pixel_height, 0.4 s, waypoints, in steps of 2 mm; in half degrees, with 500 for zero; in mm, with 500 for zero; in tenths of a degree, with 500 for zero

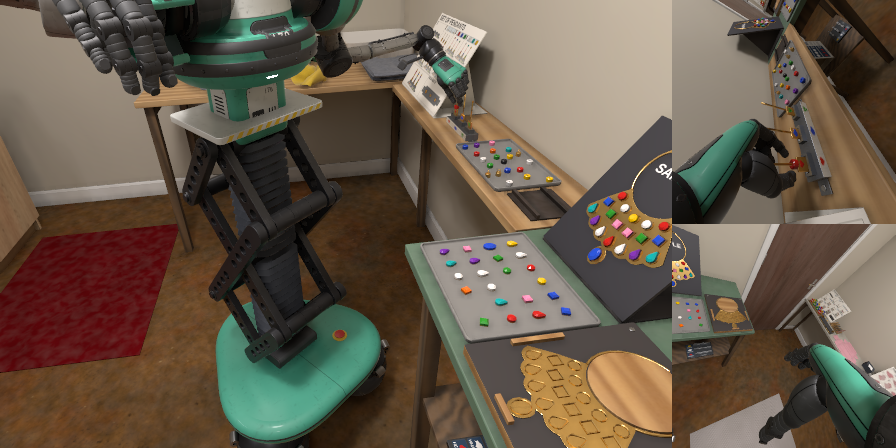R -198 94 428, 0 100 0, 73 0 -69, 96, tips 15 -12 123, 21 106 124, 4 106 125, -13 107 122, -28 104 102. L 364 458 1386, 41 90 12, -36 5 93, 11, tips 14 -28 125, 16 -65 125, 7 -43 70, -10 -41 62, -22 -39 56. Base. Camera 1334, -2 55 84, 100 4 0

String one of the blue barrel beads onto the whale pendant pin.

R130064620 L459081469500500500501t500500500i500500500m499500502r500500503l500500502 B500500500
